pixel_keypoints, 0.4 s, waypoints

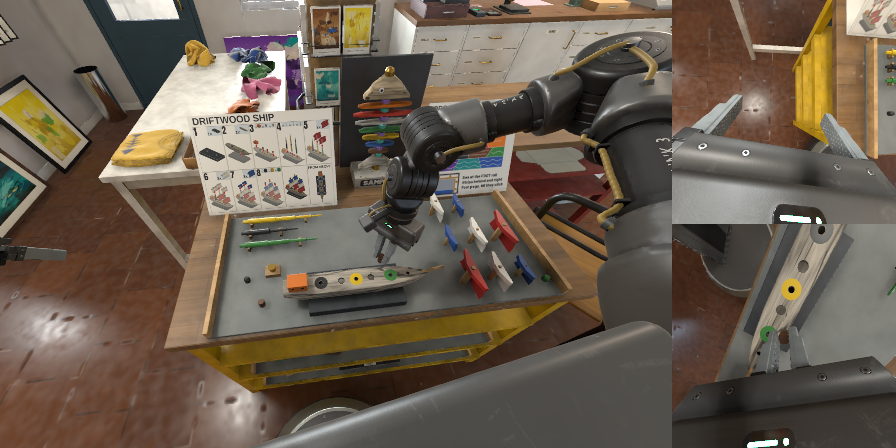R 106 73 612, -14 75 65, -74 -51 43, 14. L -613 58 529, 4 18 98, 100 6 -6, 110. Base. Camera 1447, 0 -65 -76

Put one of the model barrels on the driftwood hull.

R549506498540568501532561490 L121534500225545501165538499 B500500500
